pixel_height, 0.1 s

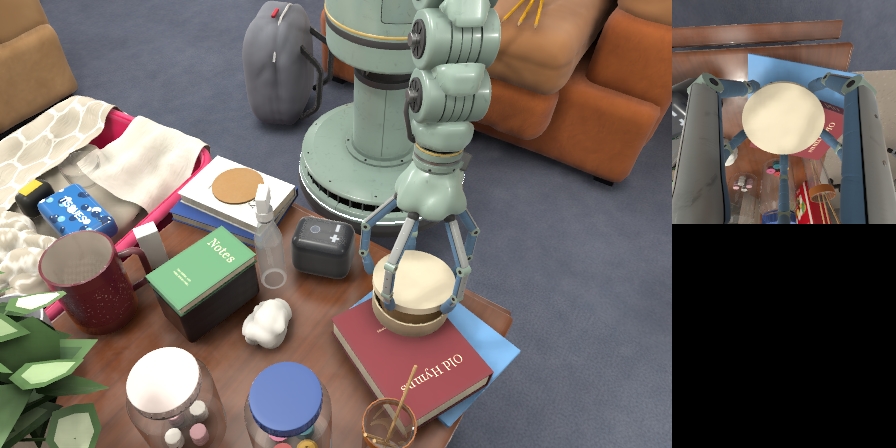R 113 638 473, -5 98 -19, -2 -19 -98, 117, tips 0 -66 192, 62 -20 192, 38 52 192, -38 52 191, -62 -20 191. Camera 734, 0 74 67, 100 0 0

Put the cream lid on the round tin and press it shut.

R413282092500500500485t500505500i492504500m496494500r505492500l509504500
